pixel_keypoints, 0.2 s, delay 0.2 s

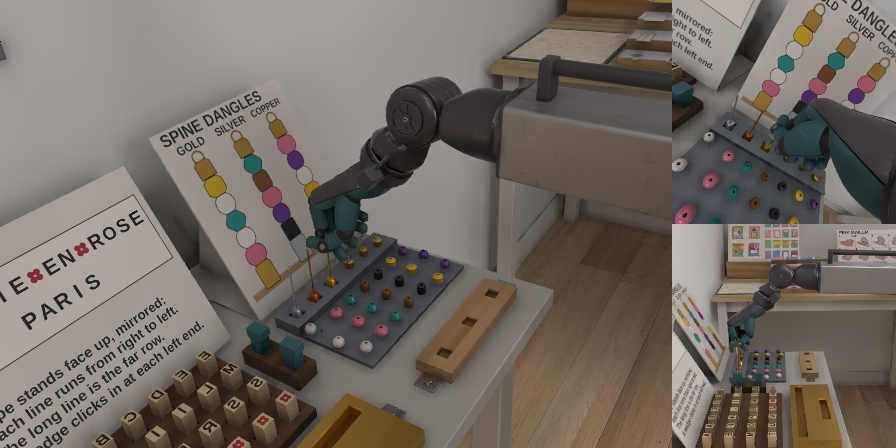R 4 41 806, 2 91 41, -80 -23 56, 0, tips 39 72 93, 20 38 111, 6 31 96, -8 27 80, -15 29 67. Base. Camera 1300, -11 -85 -51

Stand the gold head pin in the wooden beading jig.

R500414500509550499495543502t496499501i500501500m500500500r500500500 B500500500
